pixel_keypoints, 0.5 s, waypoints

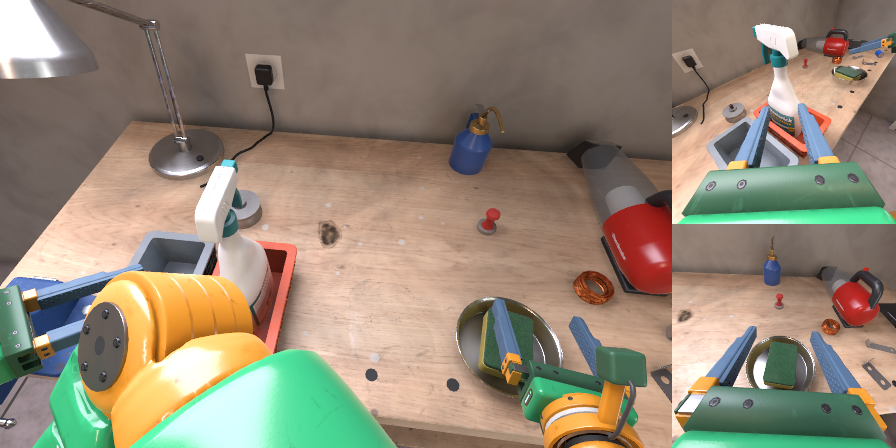R 248 116 436, 23 -41 88, 97 20 -16, 80. L -226 75 410, 75 -25 61, 61 61 -50, 40. Camera 558, 0 -63 -78

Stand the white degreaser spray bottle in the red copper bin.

R734765500 L168662506
